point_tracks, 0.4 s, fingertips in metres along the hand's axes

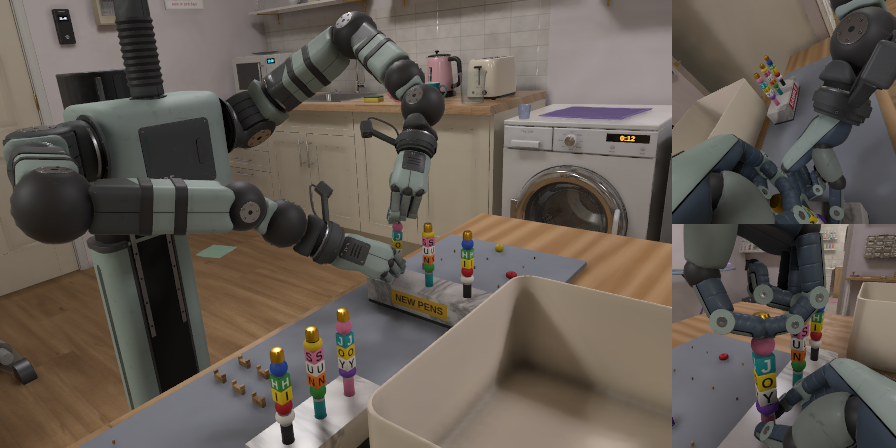R 93 72 831, 51 41 76, 79 14 -60, 1, tips 16 29 105, 14 49 105, 6 38 53, -8 36 47. L 88 1 810, -18 92 34, 9 -33 94, 0, tips 17 -33 89, 17 -41 90, 5 -37 55, -9 -34 49. Base. Camera 410, -8 -94 -32
0: (357.3, 239.4, 0.740)
1: (387.2, 266.8, 0.838)
2: (398.6, 269.3, 0.825)
3 thumb: (0.016, 0.029, 0.105)
4 index: (0.014, 0.049, 0.105)
5 middle: (0.006, 0.038, 0.053)
6 ring: (-0.008, 0.036, 0.047)
10: (408.9, 149.1, 0.769)
11: (391.0, 221.6, 0.819)
12: (391.1, 225.8, 0.800)
13 thumb: (0.017, -0.033, 0.089)
14 index: (0.017, -0.041, 0.090)
15 middle: (0.005, -0.037, 0.055)
16 ring: (-0.009, -0.034, 0.049)
base: (0.000, 0.000, 0.000)

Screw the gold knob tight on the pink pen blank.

0: (357.3, 239.6, 0.741)
1: (387.4, 267.0, 0.838)
2: (398.1, 269.3, 0.826)
3 thumb: (0.015, 0.037, 0.102)
4 index: (0.015, 0.040, 0.102)
10: (410.2, 150.1, 0.765)
11: (392.7, 222.2, 0.818)
12: (391.7, 226.5, 0.800)
13 thumb: (0.015, -0.030, 0.089)
14 index: (0.015, -0.046, 0.091)
15 middle: (0.005, -0.036, 0.058)
16 ring: (-0.009, -0.034, 0.053)
